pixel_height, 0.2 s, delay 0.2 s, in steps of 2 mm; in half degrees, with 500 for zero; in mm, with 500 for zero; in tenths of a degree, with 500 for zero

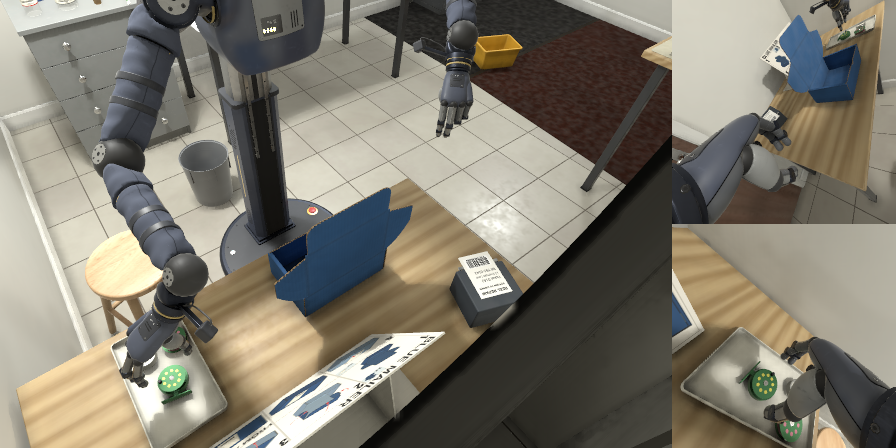R -317 804 327, 0 100 0, -79 0 -62, 76, tips 15 2 125, 24 93 126, 6 92 125, -10 40 66, -21 39 60. L 282 671 896, -2 98 -17, 15 18 97, 32, tips 15 -24 124, 24 -70 125, 6 -70 125, -10 -40 66, -21 -39 59. Base. Camera 1665, 1 76 65, 100 -1 0

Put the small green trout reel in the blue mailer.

R165365427500501500501t500500500m500501500r500500500l500500500 L441127497500500500501t500500500i500500500m500500500r500500500l500500501 B500500500
